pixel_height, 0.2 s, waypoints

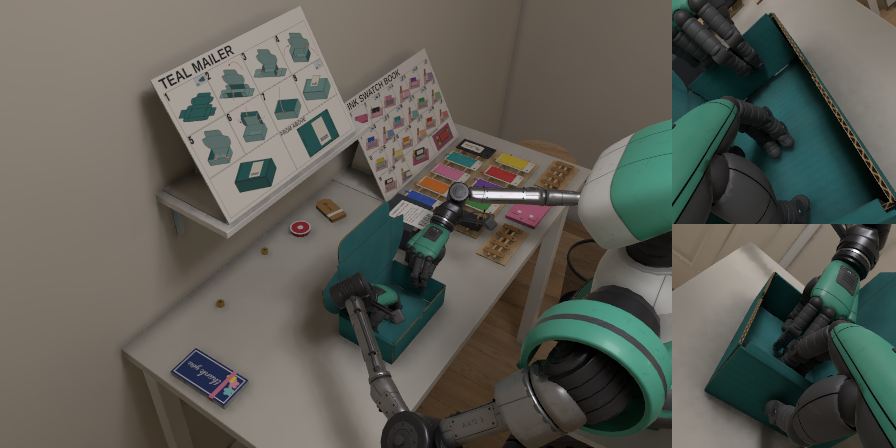R 189 1071 1053, -20 94 -28, -57 -34 -75, 9, tips 15 36 123, 25 60 125, 8 60 124, -10 43 56, -22 42 51. L 91 1095 943, 0 100 1, -60 1 -80, 44, tips 15 -19 124, 24 -79 126, 6 -77 125, -10 -40 66, -21 -39 60. Base. Camera 1112, -1 64 76, 100 1 0

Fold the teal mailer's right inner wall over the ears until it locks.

R421279046501500499491t503529486i496483493m497484490r500500499l500500500 L381330003498500500510t499509500i500498500m501499500r500500500l500500500 B500500500
